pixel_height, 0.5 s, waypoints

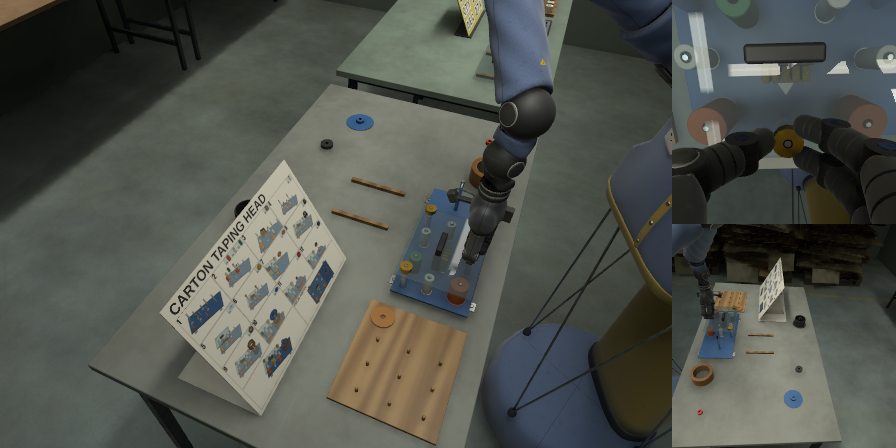R 312 804 680, 1 100 0, 48 0 88, 15, tips 0 -19 176, 15 17 178, -15 19 178. Base. Camera 903, 0 73 69, 100 0 0

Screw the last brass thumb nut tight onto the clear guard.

R472250099501609501485t500520491i500485494m500481493 B500500500
